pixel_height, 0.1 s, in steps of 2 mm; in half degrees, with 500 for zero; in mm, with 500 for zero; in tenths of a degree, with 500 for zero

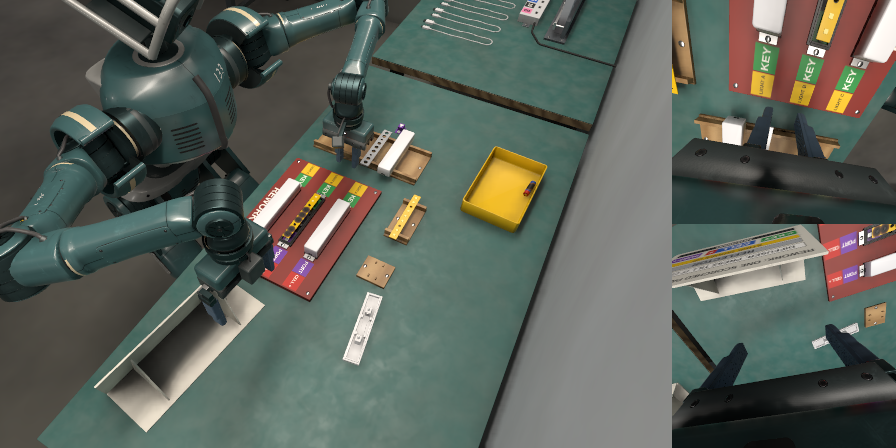R -156 688 394, 0 100 0, 56 0 83, 110. L 20 842 846, 0 100 1, -87 -1 49, 32. Base. Camera 1682, -1 79 61, 100 1 0

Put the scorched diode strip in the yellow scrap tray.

R243289497 L334170420499500500500
